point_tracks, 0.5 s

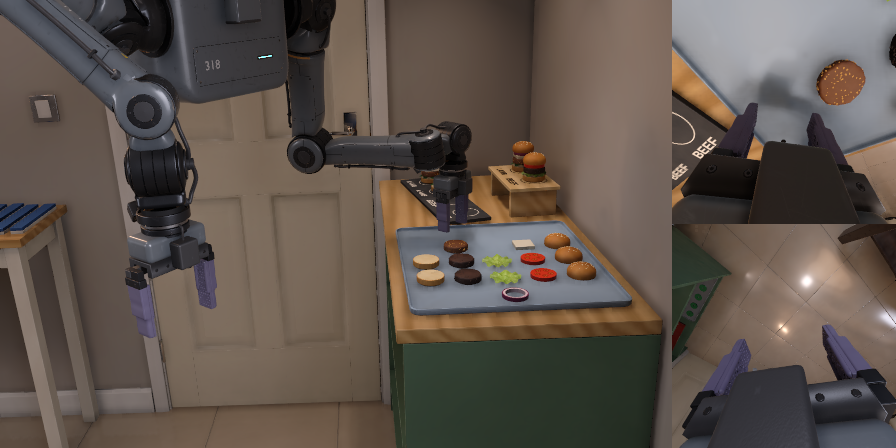R -220 123 957, 6 94 33, -64 28 -71, 94. L 282 -4 1667, 6 94 33, -67 28 -68, 66. Base. Camera 1460, -6 -94 -33
0: (165.2, 230.0, 0.918)
1: (208.7, 296.5, 0.998)
2: (142.5, 327.3, 0.916)
10: (451.6, 173.3, 1.627)
11: (441.7, 226.2, 1.638)
12: (461.4, 216.4, 1.696)
base: (0.000, 0.000, 0.000)

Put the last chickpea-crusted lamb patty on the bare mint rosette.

0: (165.2, 230.0, 0.918)
1: (208.8, 296.4, 0.997)
2: (142.6, 327.3, 0.916)
10: (454.7, 184.1, 1.558)
11: (444.1, 239.2, 1.568)
12: (465.3, 228.7, 1.626)
